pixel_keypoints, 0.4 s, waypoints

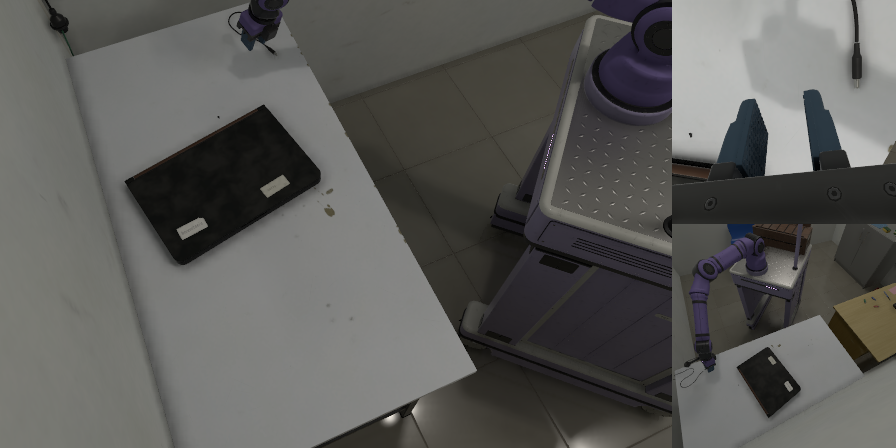R -209 -470 1424, -33 31 89, 70 -55 45, 31. Camera 1138, -1 -47 -88

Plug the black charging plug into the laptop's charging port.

R430166548422221551436206545
